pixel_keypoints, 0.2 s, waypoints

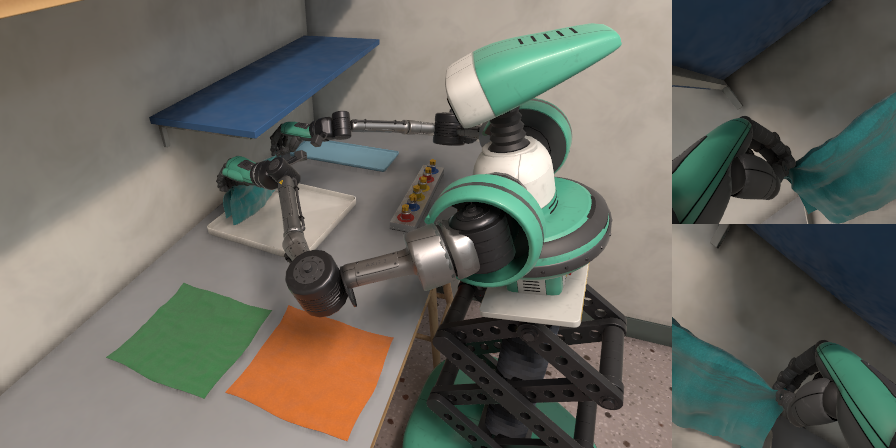R -170 -207 1397, -50 61 61, -78 -62 -2, 0, tips 14 48 121, 21 56 125, 5 56 124, -12 52 122, -28 54 110. L -265 -101 1247, -41 48 77, 71 70 -6, 0, tips 16 -56 117, 23 -57 124, 5 -55 124, -13 -52 122, -28 -54 109. Base. Camera 760, -5 -83 -56

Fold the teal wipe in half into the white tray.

R452348511436395510431389510t508539470i498472485m500488494r500500500l500501500 L402400511393443511387435510t507471477i496527486m500512494r500500500l500499500 B500500500
